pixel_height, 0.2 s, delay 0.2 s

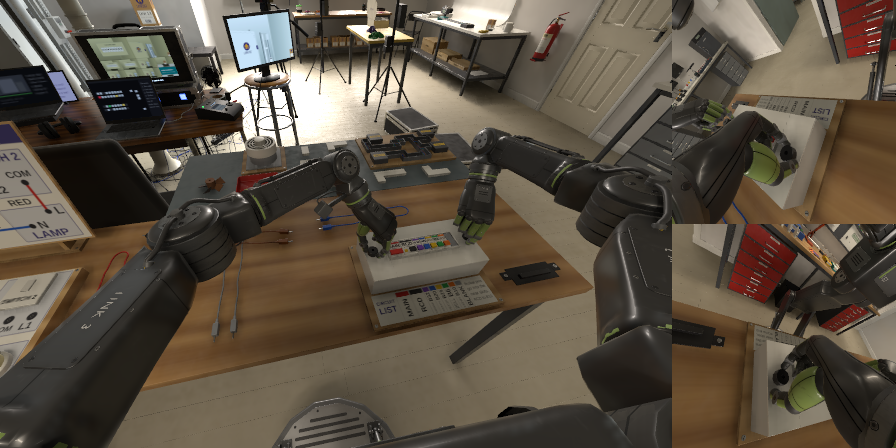R 345 474 411, -1 100 -1, -27 -1 -96, 20, tips 15 22 124, 15 71 125, 6 43 74, -10 40 66, -22 39 60. L 91 475 359, 0 100 0, -88 0 48, 10, tips 19 -30 124, 19 -63 126, 6 -45 63, -10 -42 56, -22 -42 51. Camera 569, 0 73 69, 100 0 0

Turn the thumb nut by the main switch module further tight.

R467233095500500500499t500500500i500500500m500501499r500500500l500500500 L372249095501518500490t502474491i501527489m500500500r499499500l500500500
